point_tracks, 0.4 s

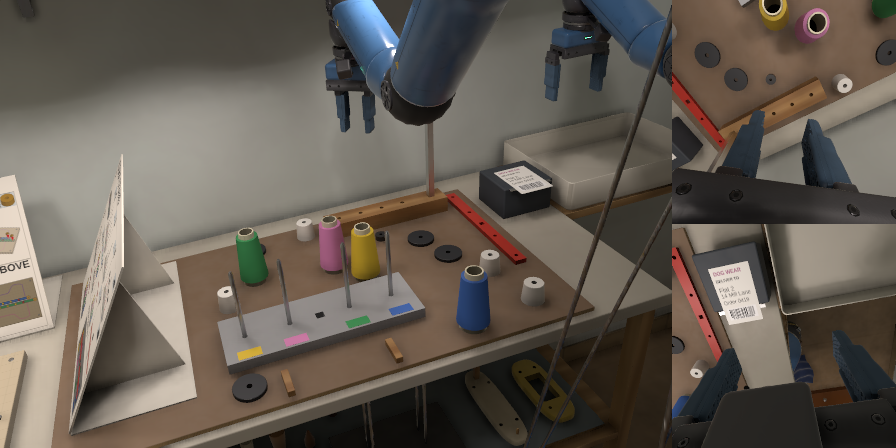R 483 -275 1206, 10 86 50, 95 -24 21, 94. L 41 -192 1148, 9 87 48, -93 -10 36, 39. Base. Camera 694, -10 -86 -51
0: (579.2, 27.4, 1.145)
1: (548.5, 93.2, 1.194)
2: (596.9, 82.6, 1.218)
10: (351.7, 61.6, 1.090)
11: (342.1, 123.1, 1.158)
12: (370.9, 124.4, 1.137)
base: (0.000, 0.000, 0.000)

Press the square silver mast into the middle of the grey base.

0: (579.3, 27.4, 1.145)
1: (548.5, 93.2, 1.194)
2: (597.0, 82.6, 1.218)
10: (381.9, 46.2, 1.112)
11: (370.7, 106.6, 1.184)
12: (400.5, 104.7, 1.177)
